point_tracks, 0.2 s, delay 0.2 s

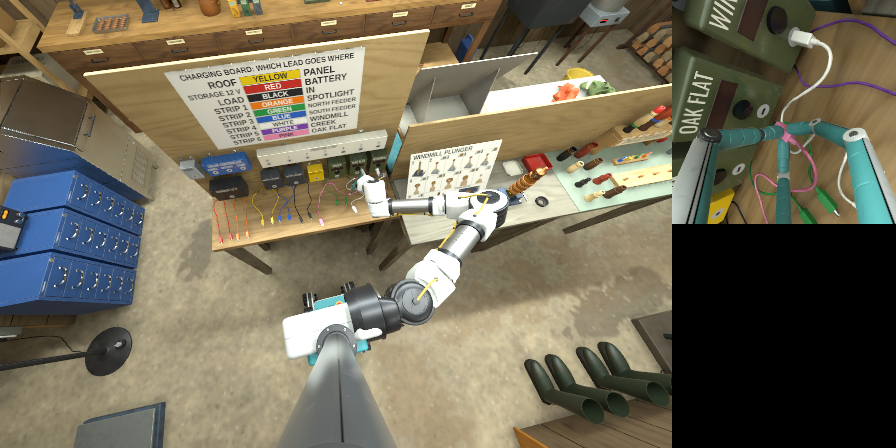R 114 -218 1124, -11 -32 94, 5 95 32, 6, tips 0 -6 196, 10 5 198, -10 5 198. Base. Camera 1043, 0 -38 -93
0: (363.3, 183.1, 1.011)
1: (357.7, 177.0, 1.120)
2: (357.7, 182.2, 1.128)
3: (0.000, -0.006, 0.196)
4: (0.010, 0.005, 0.198)
5: (-0.010, 0.005, 0.198)
base: (0.000, 0.000, 0.000)

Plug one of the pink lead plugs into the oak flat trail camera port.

0: (364.6, 183.4, 1.017)
1: (358.2, 175.3, 1.121)
2: (358.9, 182.0, 1.134)
4: (-0.017, 0.000, 0.186)
5: (0.017, 0.001, 0.187)
